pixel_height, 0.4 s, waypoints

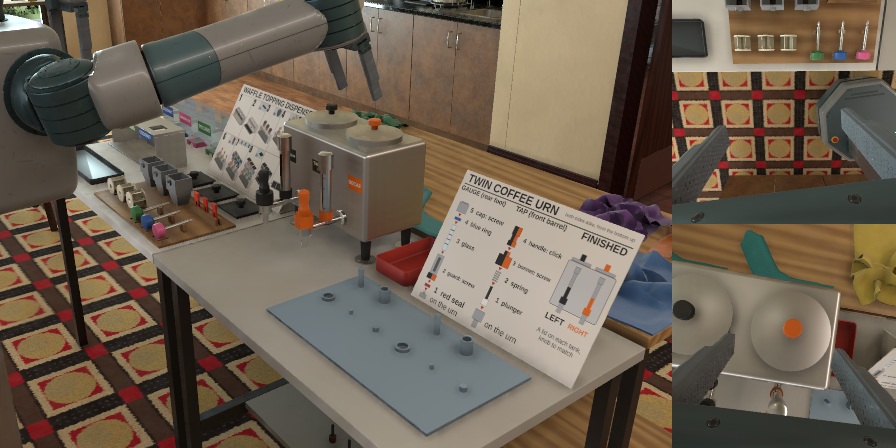R 54 387 1628, 29 92 24, 63 1 -78, 110. L -650 359 1811, 0 100 0, 71 0 -71, 128. Base. Camera 790, 0 41 91, 100 -1 0

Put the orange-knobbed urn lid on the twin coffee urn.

R308087414494496506500 L073057431500500500500 B500500500
